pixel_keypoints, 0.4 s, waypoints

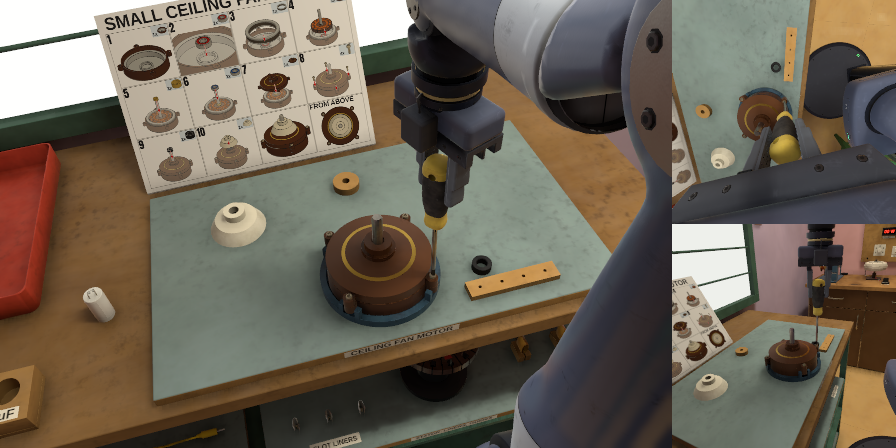R 116 -45 626, 8 67 74, 55 59 -59, 33. Base. Camera 674, -8 -68 -73

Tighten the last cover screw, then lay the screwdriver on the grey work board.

R611306499608423495598461503
